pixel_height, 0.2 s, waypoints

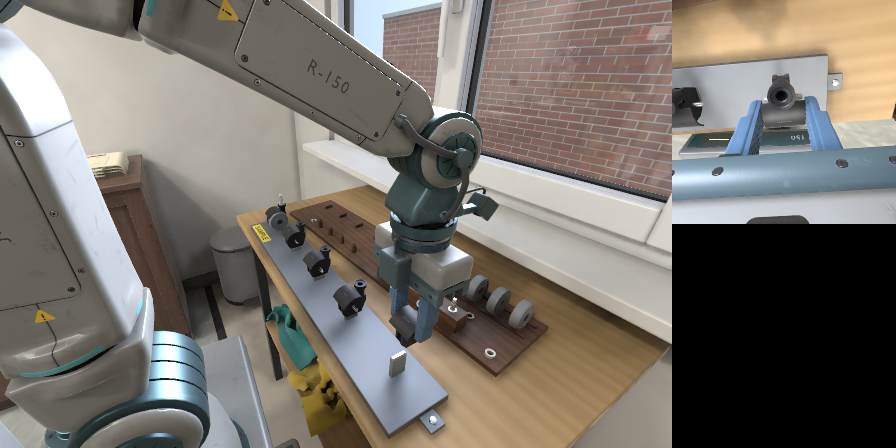R 89 298 294, 0 100 0, 48 0 -87, 37. Camera 407, -1 47 88, 100 3 0

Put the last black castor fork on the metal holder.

R401324104500500501487
